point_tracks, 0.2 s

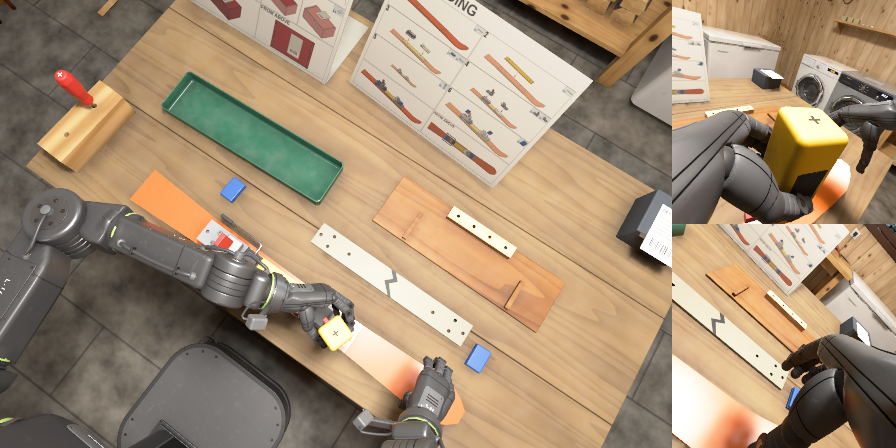R 140 277 780, -2 23 97, 58 -79 20, 74, tips 13 -4 105, 18 83 105, 3 83 106, -11 83 102, -23 81 89. L 0 181 750, 43 82 38, -84 52 -15, 36, tips 14 -14 105, 18 -63 105, 3 -63 106, -11 -63 102, -23 -58 92. Base. Camera 972, 2 -23 -97
0: (431.1, 391.3, 0.664)
1: (400.3, 405.7, 0.771)
2: (429.9, 359.0, 0.790)
3: (0.013, -0.004, 0.105)
4: (0.018, 0.083, 0.105)
5: (0.003, 0.083, 0.106)
6: (-0.011, 0.083, 0.102)
7: (-0.023, 0.081, 0.089)
10: (302.0, 276.1, 0.704)
11: (320.7, 341.0, 0.745)
12: (349.3, 322.4, 0.754)
13: (0.014, -0.014, 0.105)
14: (0.018, -0.063, 0.105)
15: (0.003, -0.063, 0.106)
16: (-0.011, -0.063, 0.102)
17: (-0.023, -0.058, 0.092)
base: (0.000, 0.000, 0.000)

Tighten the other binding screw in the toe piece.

0: (431.2, 391.1, 0.664)
1: (400.3, 405.5, 0.771)
2: (429.9, 358.9, 0.790)
7: (-0.023, 0.083, 0.088)
10: (302.3, 276.6, 0.713)
11: (324.5, 338.2, 0.755)
12: (345.0, 324.8, 0.762)
13: (0.014, -0.041, 0.098)
14: (0.017, -0.049, 0.102)
15: (0.004, -0.053, 0.103)
16: (-0.010, -0.059, 0.101)
